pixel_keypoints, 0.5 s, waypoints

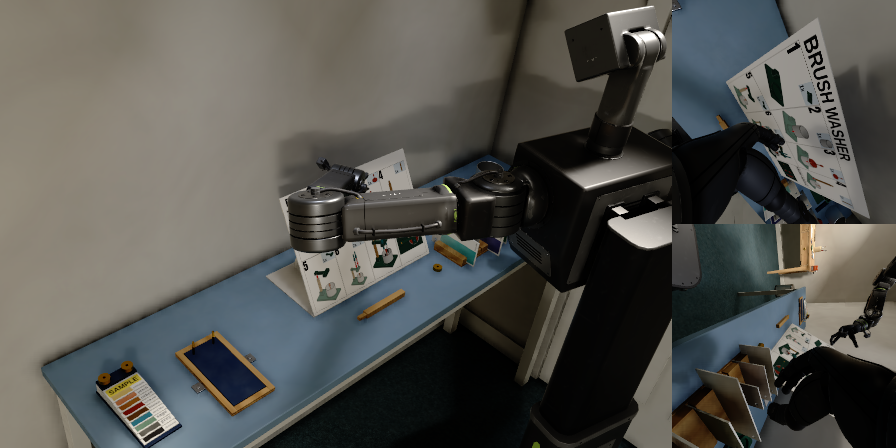R 452 -29 1846, -54 25 80, -72 35 -59, 18, tips 13 24 104, 20 55 105, 5 55 105, -9 34 55, -18 33 50. L 51 -69 1611, 42 -33 85, 32 -82 -48, 81, tips 13 11 103, 20 -89 104, 5 -90 105, -8 -34 56, -18 -32 50. Base. Camera 1157, 8 -81 -58

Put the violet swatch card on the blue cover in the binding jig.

R698496519668508519659516517t500500500i501500500m500499500r500500500l500500500 L499478500528427500513481500t500500500i500500500r500500500l500500500 B500500500
